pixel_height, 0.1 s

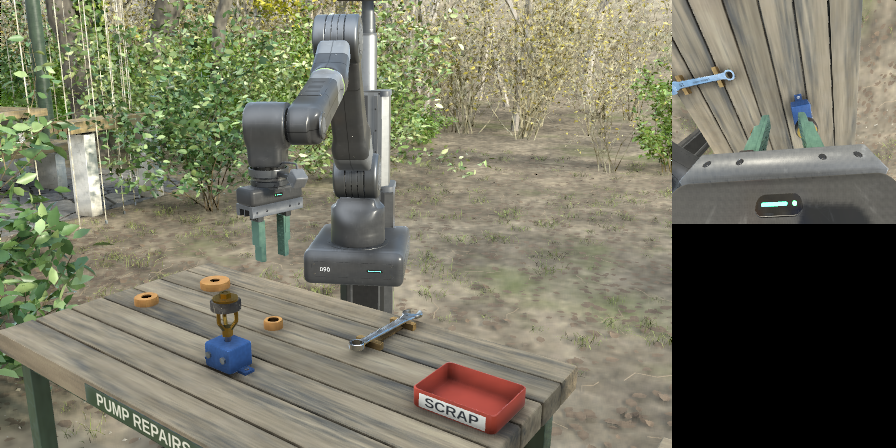R -117 336 1096, 0 100 0, -72 1 -69, 40. Base. Camera 570, 0 25 97, 100 1 0

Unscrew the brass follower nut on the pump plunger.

R243258217500516500500
